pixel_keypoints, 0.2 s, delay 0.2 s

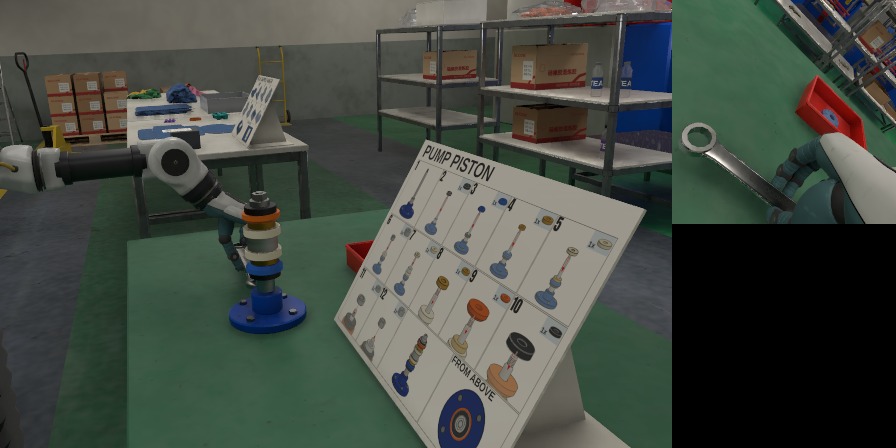R -156 67 1096, 8 97 24, 94 -15 29, 14, tips 15 32 124, 23 61 125, 6 61 125, -10 42 56, -22 41 51. Base. Camera 1209, -4 -96 -29

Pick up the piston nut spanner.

R403450512405549513416547509t502523491i498490497m500488494r500500500l501499501 B500500500
